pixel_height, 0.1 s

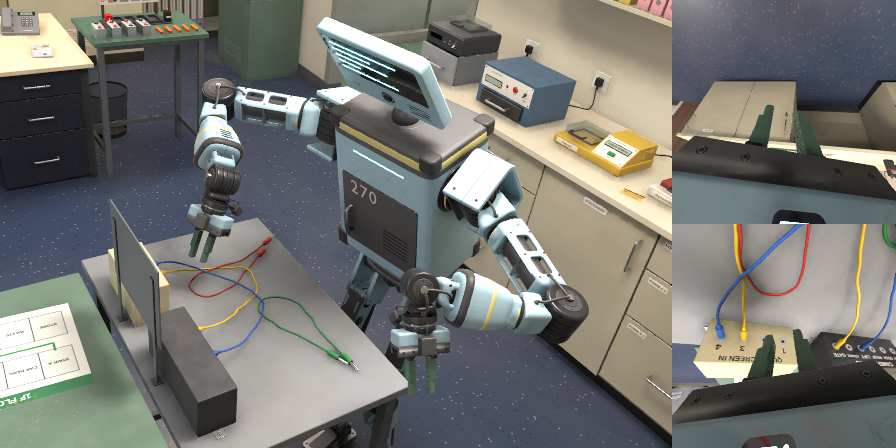R -240 1072 1439, -23 90 -38, 87 2 -50, 26. L 286 1014 979, 12 87 -49, 97 1 26, 29. Base. Camera 1196, 6 54 84, 99 -11 0

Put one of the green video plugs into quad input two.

R210258129499482501500 L420387182500500500500 B500500500
